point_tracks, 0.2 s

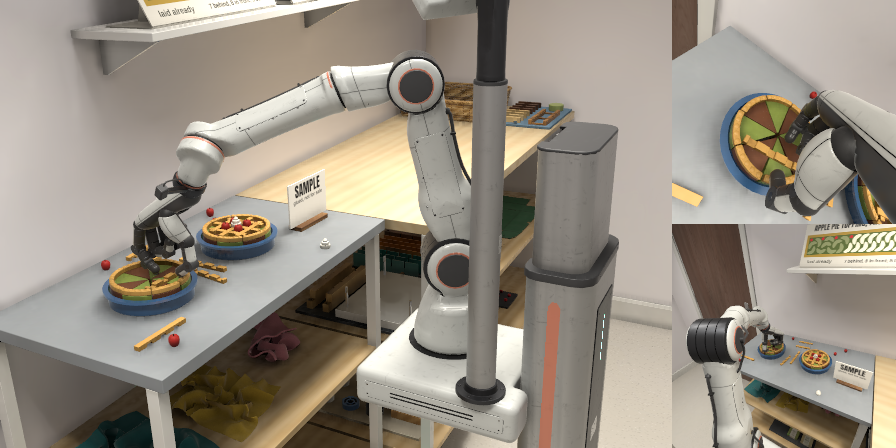R -341 102 1605, 12 95 28, -84 -5 54, 30, tips 23 31 160, 23 103 162, 9 62 105, -14 57 93, -31 56 85. Base. Camera 1564, -4 -93 -35
0: (157.0, 216.7, 1.571)
1: (177.1, 273.8, 1.591)
2: (159.1, 271.7, 1.618)
3: (0.023, 0.031, 0.160)
4: (0.023, 0.103, 0.162)
5: (0.009, 0.062, 0.105)
6: (-0.014, 0.057, 0.093)
7: (-0.031, 0.056, 0.085)
base: (0.000, 0.000, 0.000)

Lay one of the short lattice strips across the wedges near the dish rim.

0: (156.5, 211.8, 1.568)
1: (180.2, 269.5, 1.582)
2: (155.1, 266.7, 1.620)
3: (0.025, 0.015, 0.177)
4: (0.022, 0.117, 0.178)
7: (-0.030, 0.056, 0.085)
